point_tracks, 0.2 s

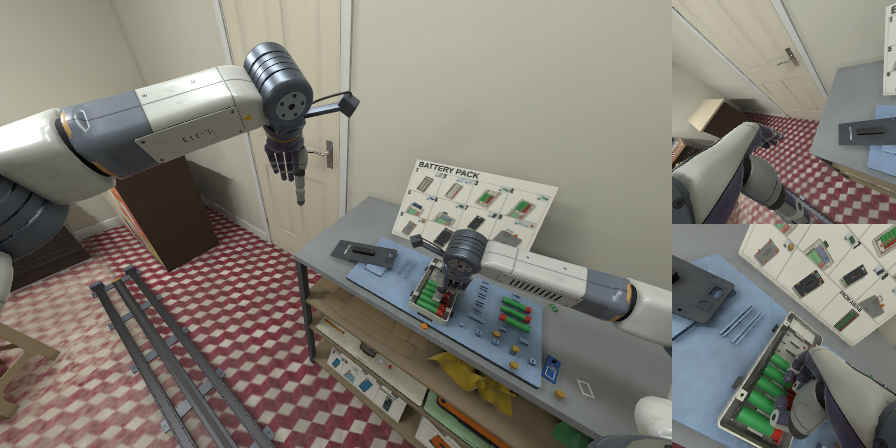R 286 200 626, -15 90 41, 59 -26 77, 9, tips 18 29 107, 18 64 107, 6 43 74, -10 40 66, -21 39 59. L -83 -82 490, 0 81 58, 23 57 -79, 96, tips 15 12 123, 21 -106 124, 4 -106 125, -13 -107 122, -28 -104 102. Base. Camera 561, 0 -81 -58
0: (452.7, 258.7, 0.577)
1: (435.9, 297.1, 0.615)
2: (438.4, 291.9, 0.638)
3: (0.018, 0.029, 0.107)
4: (0.018, 0.064, 0.107)
5: (0.006, 0.043, 0.074)
6: (-0.010, 0.040, 0.066)
7: (-0.021, 0.039, 0.059)
10: (290.7, 127.5, 0.420)
11: (299.7, 198.4, 0.444)
12: (294.8, 175.1, 0.536)
13: (0.015, 0.012, 0.123)
14: (0.021, -0.106, 0.124)
15: (0.004, -0.106, 0.125)
16: (-0.013, -0.107, 0.122)
17: (-0.028, -0.104, 0.102)
base: (0.000, 0.000, 0.000)

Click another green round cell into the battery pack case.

0: (452.2, 259.9, 0.580)
1: (435.5, 298.2, 0.618)
2: (438.0, 292.9, 0.640)
3: (0.018, 0.030, 0.107)
4: (0.017, 0.064, 0.108)
10: (290.9, 127.5, 0.421)
11: (299.8, 198.4, 0.445)
12: (294.9, 175.1, 0.537)
